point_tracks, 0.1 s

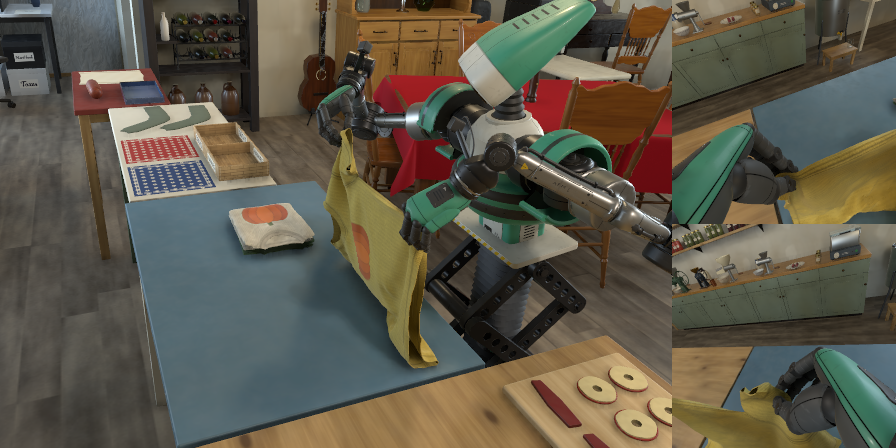R 16 -198 1317, 28 90 -32, -94 19 -27, 0, tips 17 44 122, 21 59 125, 4 57 125, -13 52 122, -28 55 109. L 146 18 1067, -8 61 79, 93 -25 29, 0, tips 14 -39 126, 24 -49 125, 4 -51 127, -13 -47 122, -28 -49 110. Base. Camera 1596, 4 -89 -46
0: (327.4, 91.2, 1.356)
1: (346.1, 134.7, 1.320)
2: (337.8, 136.0, 1.314)
3: (0.017, 0.044, 0.122)
4: (0.021, 0.059, 0.125)
5: (0.004, 0.057, 0.125)
6: (-0.013, 0.052, 0.122)
7: (-0.028, 0.055, 0.109)
10: (428.3, 189.6, 0.972)
11: (419.4, 231.2, 1.069)
12: (409.7, 234.0, 1.064)
13: (0.014, -0.039, 0.126)
14: (0.024, -0.049, 0.125)
15: (0.004, -0.051, 0.127)
16: (-0.013, -0.047, 0.122)
17: (-0.028, -0.049, 0.110)
base: (0.000, 0.000, 0.000)

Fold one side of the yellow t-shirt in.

0: (318.8, 100.4, 1.358)
1: (336.4, 144.5, 1.322)
2: (328.0, 145.8, 1.317)
3: (0.017, 0.055, 0.117)
4: (0.021, 0.048, 0.121)
5: (0.004, 0.053, 0.123)
10: (413.8, 201.1, 0.976)
11: (407.5, 243.3, 1.071)
12: (397.8, 246.2, 1.065)
13: (0.018, -0.064, 0.116)
14: (0.020, -0.037, 0.121)
15: (0.005, -0.044, 0.123)
